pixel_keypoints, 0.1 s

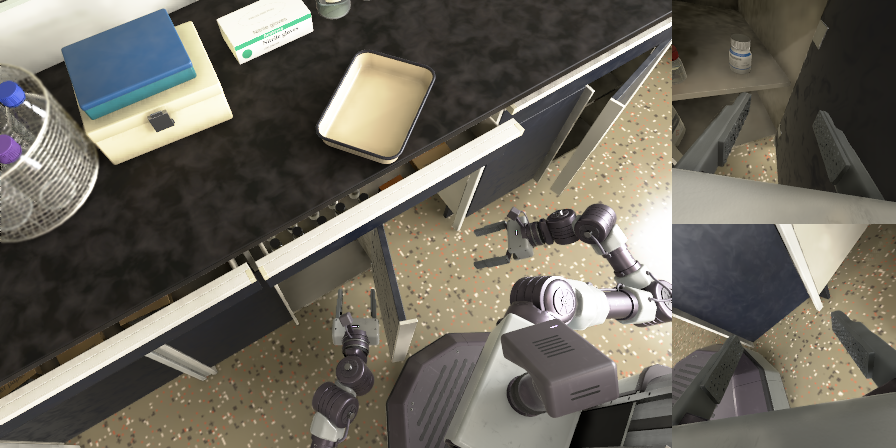R 400 67 1363, -79 27 55, 18 -76 63, 104. L 53 179 1260, 4 -72 69, 100 -1 -8, 72. Camera 1340, -7 -43 -90

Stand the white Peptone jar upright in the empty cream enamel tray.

R684518500641561500641509500 L513640515530585522496587521
